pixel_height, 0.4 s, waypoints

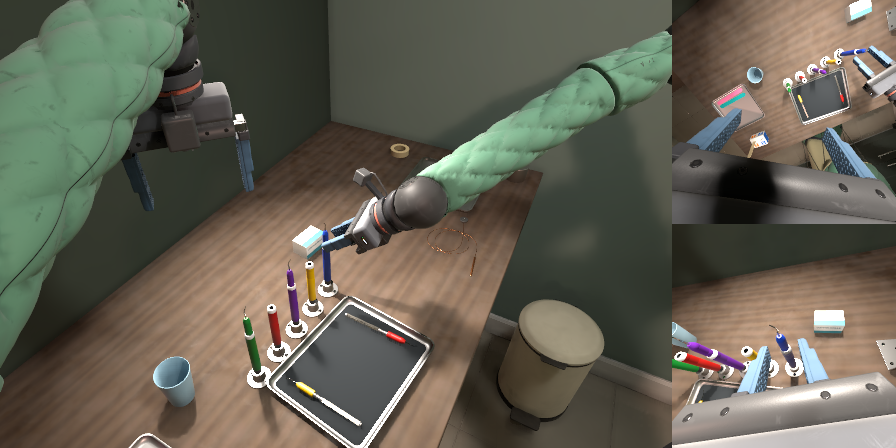R -15 573 653, -72 63 29, 38 0 93, 38. L -175 305 444, 0 100 0, 95 0 31, 110. Camera 731, -1 63 77, 100 2 0

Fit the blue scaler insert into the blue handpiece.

R363215232 L198188426500500500500
